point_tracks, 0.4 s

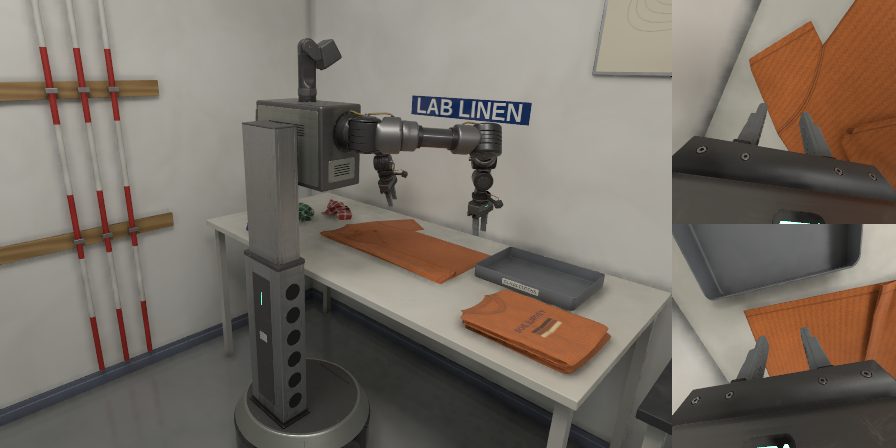R 557 25 1797, 7 92 39, -72 32 -61, 45. L 269 -113 2200, 27 79 54, -41 61 -68, 46. Base. Camera 736, 1 -95 -32
0: (480.0, 200.4, 1.750)
1: (482.9, 226.6, 1.817)
2: (473.9, 232.1, 1.777)
10: (386.2, 177.9, 2.134)
11: (389.3, 203.3, 2.177)
12: (393.7, 195.4, 2.222)
base: (0.000, 0.000, 0.000)

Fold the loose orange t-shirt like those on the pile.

0: (480.5, 200.9, 1.754)
1: (483.2, 227.1, 1.821)
2: (474.3, 232.5, 1.781)
10: (386.7, 178.5, 2.138)
11: (389.7, 203.8, 2.180)
12: (394.1, 195.9, 2.226)
base: (0.000, 0.000, -0.002)
